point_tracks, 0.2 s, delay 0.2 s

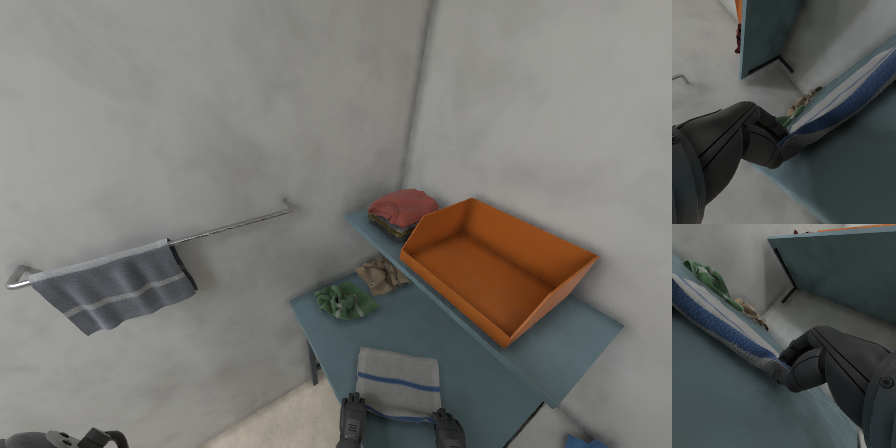R 274 542 669, 9 27 96, 10 -96 26, 3, tips 14 35 103, 17 50 105, 3 52 105, -11 46 102, -23 47 92. L 66 521 699, 13 27 95, -16 96 -25, 3, tips 15 -34 103, 17 -49 105, 3 -49 104, -11 -49 101, -23 -46 92. Base. Head 20 34. Camera 1629, 0 -82 -57
0: (451.1, 447.6, 0.554)
1: (435.0, 425.7, 0.666)
2: (435.0, 415.7, 0.672)
3: (0.014, 0.035, 0.103)
4: (0.017, 0.050, 0.105)
5: (0.003, 0.052, 0.105)
6: (-0.011, 0.046, 0.102)
7: (-0.023, 0.047, 0.092)
10: (356.1, 427.4, 0.584)
11: (357.6, 409.7, 0.696)
12: (358.7, 400.7, 0.702)
13: (0.015, -0.034, 0.103)
14: (0.017, -0.049, 0.105)
15: (0.003, -0.049, 0.104)
16: (-0.011, -0.049, 0.101)
17: (-0.023, -0.046, 0.092)
base: (0.000, 0.000, 0.000)
head: (0.352, 0.602)

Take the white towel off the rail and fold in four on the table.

0: (450.9, 444.0, 0.557)
1: (434.9, 426.4, 0.667)
2: (434.9, 409.4, 0.677)
3: (0.013, 0.022, 0.104)
4: (0.017, 0.055, 0.106)
5: (0.004, 0.054, 0.105)
6: (-0.011, 0.054, 0.102)
7: (-0.023, 0.056, 0.092)
10: (356.4, 424.0, 0.587)
11: (357.4, 410.4, 0.697)
12: (359.3, 394.5, 0.707)
13: (0.012, -0.023, 0.104)
14: (0.017, -0.055, 0.105)
15: (0.003, -0.054, 0.105)
16: (-0.011, -0.054, 0.102)
17: (-0.024, -0.056, 0.092)
head: (0.350, 0.604)
